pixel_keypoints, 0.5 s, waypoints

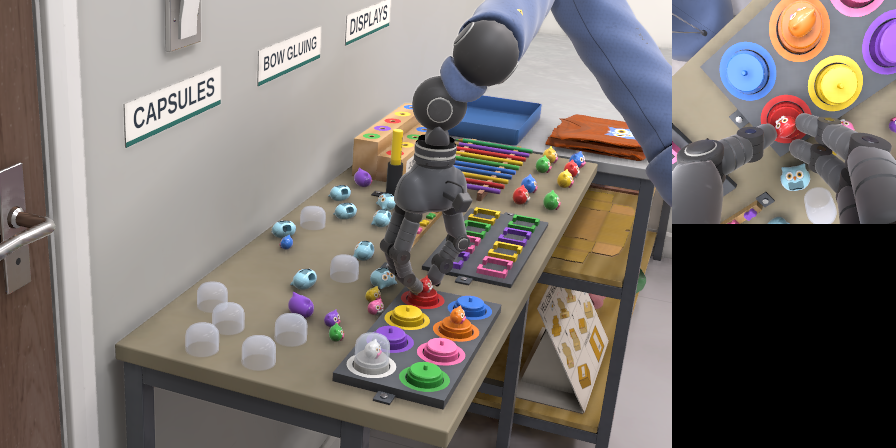R 132 76 1488, -5 93 37, -89 12 -43, 16, tips 0 -20 177, 15 22 179, -15 17 177. Base. Camera 1452, 5 -93 -37

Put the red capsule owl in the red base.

R593462500598570501574577499t500496500i500503500m500504500 B500500500
